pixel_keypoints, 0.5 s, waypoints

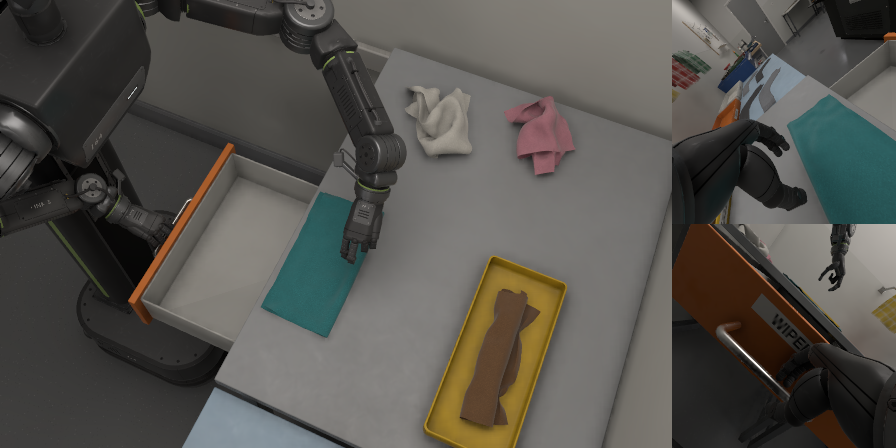R -386 28 1608, 27 53 81, 90 15 -40, 27, tips 13 19 105, 20 59 105, 5 60 105, -8 34 55, -18 32 50. L 37 35 1363, 1 47 88, 33 -83 44, 50, tips 12 -8 105, 20 -70 106, 5 -71 105, -8 -34 55, -18 -33 50. Base. Camera 2172, -1 -47 -88

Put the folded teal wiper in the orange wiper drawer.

R286461418302505426325497432t500500499i500500500m500501500l500500500 L519481500524501501511551499t500500500i500500500m500500500r500500500l500500500 B500500500
